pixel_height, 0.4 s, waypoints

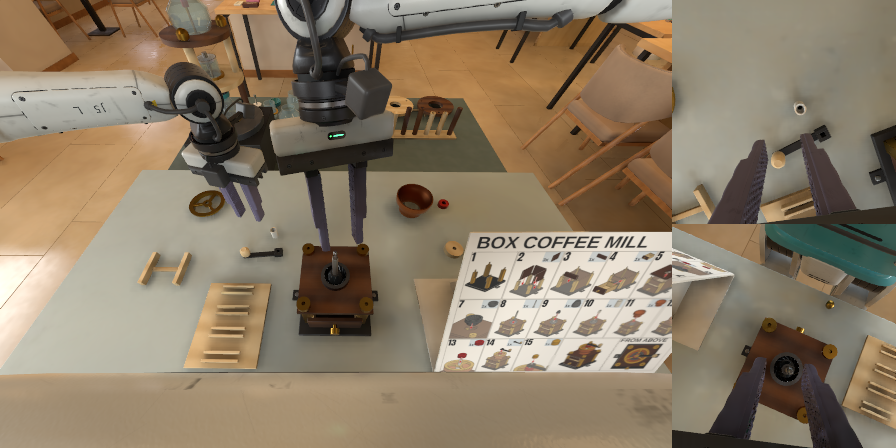R 7 295 189, 8 95 -32, -97 0 -26, 39. L -194 418 332, 0 100 0, 97 0 -25, 36. Base. Head 0 54. Camera 537, 0 81 58, 100 0 0

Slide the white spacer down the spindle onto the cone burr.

R406191276516500504500 L270220068501501499500
